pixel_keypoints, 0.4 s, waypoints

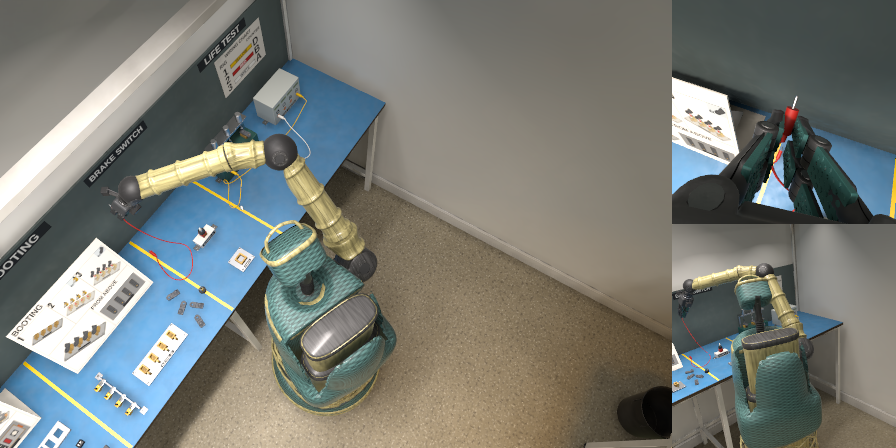R -769 -43 1720, -53 28 80, 45 -71 55, 11. Base. Camera 1847, -1 -43 -90

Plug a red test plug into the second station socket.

R287430461276449462280443459
